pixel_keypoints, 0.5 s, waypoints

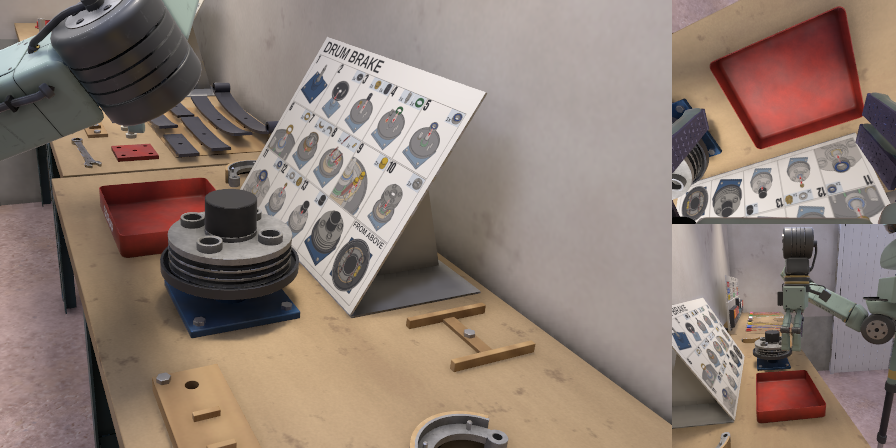R -264 -145 933, -7 92 39, -7 -39 92, 120. Base. Camera 410, 7 -92 -39

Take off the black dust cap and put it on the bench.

R357227383367391409351358372 B500500500
